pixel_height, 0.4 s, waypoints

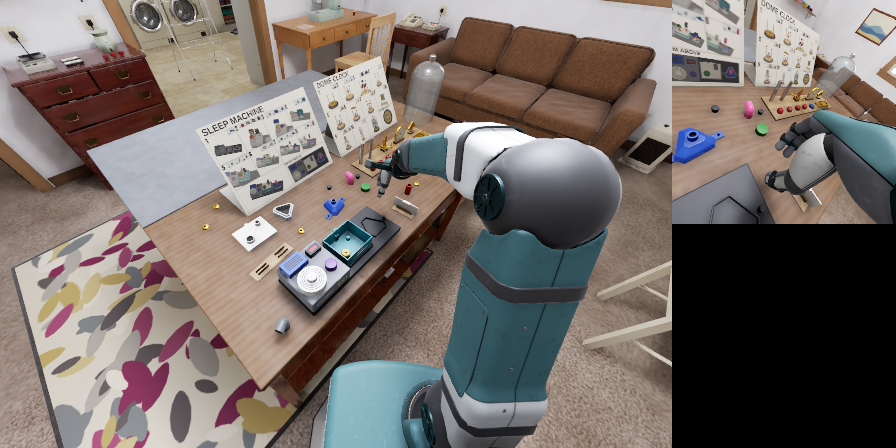R 141 531 598, -20 98 3, 23 2 97, 32, tips 15 23 125, 24 71 125, 6 71 125. Base. Head 7 50. Camera 653, 0 76 65, 100 0 0

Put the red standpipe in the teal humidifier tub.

R413176088502521500501t500500500i500500500m500500500 E501500
